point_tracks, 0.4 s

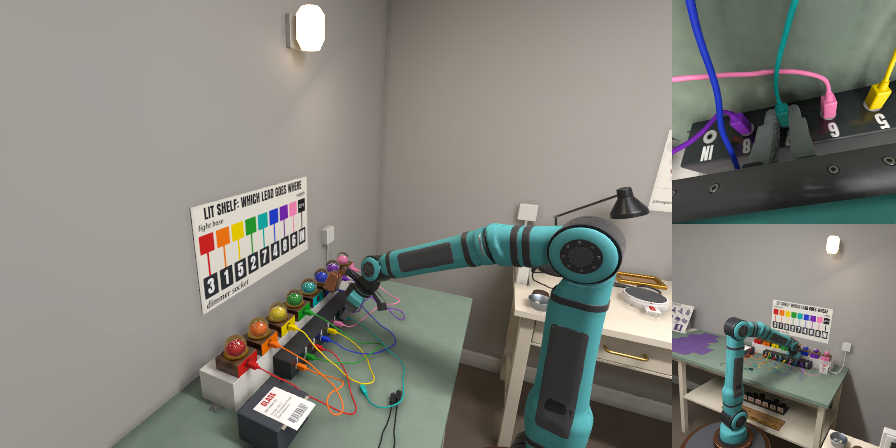R 33 313 1193, -44 78 45, -43 26 -86, 12. Camera 681, 1 -96 -29
0: (361.0, 290.0, 1.138)
1: (346.4, 311.7, 1.206)
2: (342.6, 316.2, 1.179)

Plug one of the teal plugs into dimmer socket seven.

0: (360.7, 289.9, 1.138)
1: (346.6, 310.8, 1.211)
2: (341.6, 316.7, 1.175)
